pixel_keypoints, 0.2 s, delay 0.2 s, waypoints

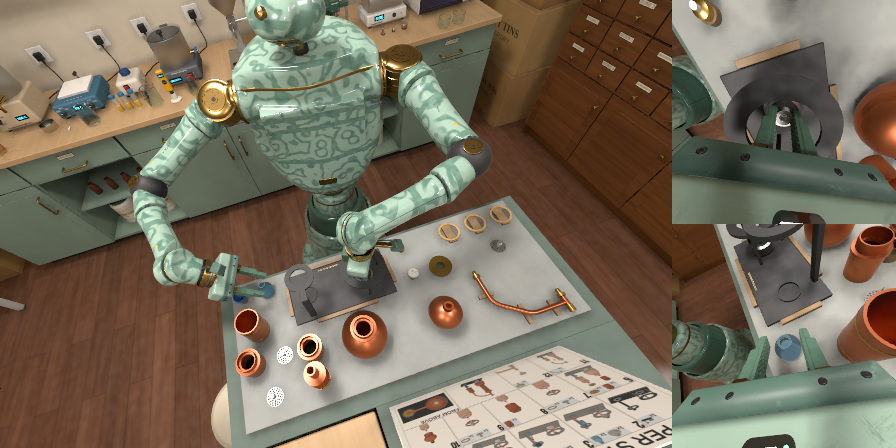R -203 162 807, 82 29 49, 3 83 -55, 42. L 74 128 809, 13 55 83, -22 83 -51, 20. Base. Camera 804, -13 -55 -83

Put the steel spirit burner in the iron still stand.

R379575502426573502423606502 L523537504525577505527561499 B500500500
